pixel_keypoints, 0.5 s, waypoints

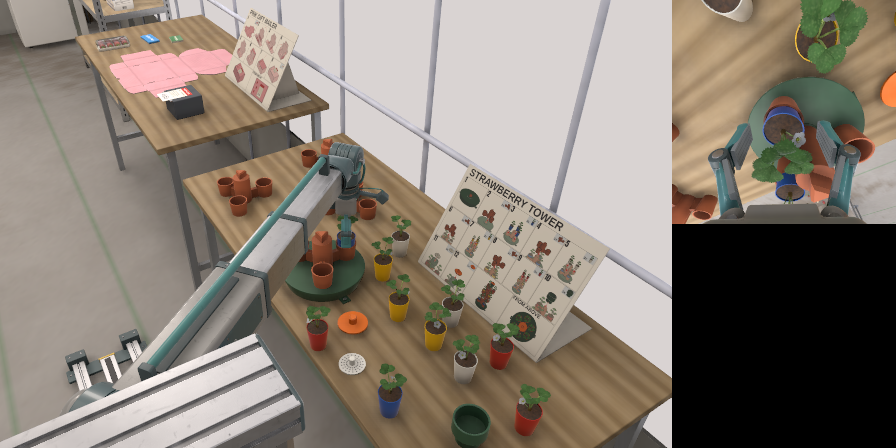R 27 27 1514, 2 81 59, -3 59 -81, 78. Base. Camera 1729, -2 -81 -59

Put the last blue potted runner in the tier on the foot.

R513431434512476439514510436
